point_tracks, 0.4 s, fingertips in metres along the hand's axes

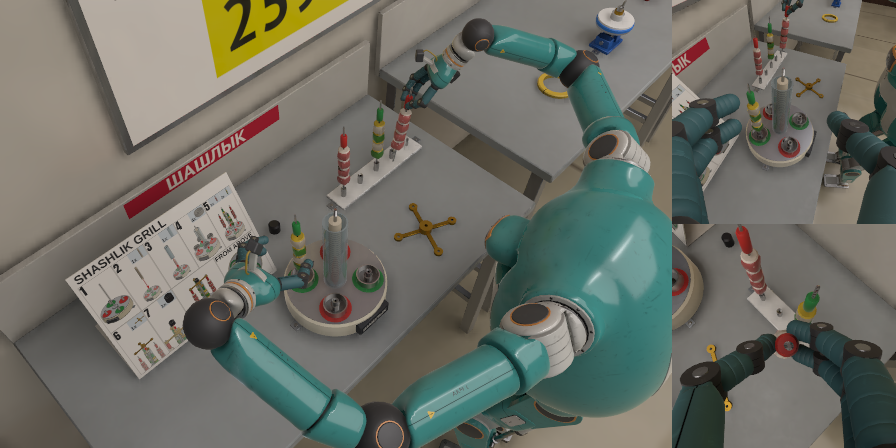R 184 -309 1521, -58 50 64, -5 -81 59, 8, tips 0 -14 145, 12 10 146, -12 14 146. L -92 56 1060, 38 -36 85, 90 34 -26, 73, tips 0 45 146, 12 -44 147, -12 -44 147. Base. Camera 1334, 0 -60 -80
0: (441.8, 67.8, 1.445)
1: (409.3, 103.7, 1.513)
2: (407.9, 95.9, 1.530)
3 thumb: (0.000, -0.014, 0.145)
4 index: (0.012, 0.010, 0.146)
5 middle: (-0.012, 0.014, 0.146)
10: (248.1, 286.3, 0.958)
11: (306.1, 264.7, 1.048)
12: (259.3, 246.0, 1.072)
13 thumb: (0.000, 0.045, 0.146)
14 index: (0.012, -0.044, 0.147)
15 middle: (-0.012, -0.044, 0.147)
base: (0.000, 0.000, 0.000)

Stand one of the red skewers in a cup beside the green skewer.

0: (433.1, 87.0, 1.375)
1: (400.1, 123.7, 1.444)
2: (398.6, 117.7, 1.456)
3 thumb: (0.000, -0.004, 0.141)
4 index: (0.012, 0.003, 0.144)
5 middle: (-0.012, 0.005, 0.143)
10: (247.9, 286.3, 0.958)
11: (306.0, 264.8, 1.049)
12: (259.0, 245.9, 1.072)
13 thumb: (0.000, 0.046, 0.146)
14 index: (0.012, -0.045, 0.147)
15 middle: (-0.012, -0.045, 0.147)
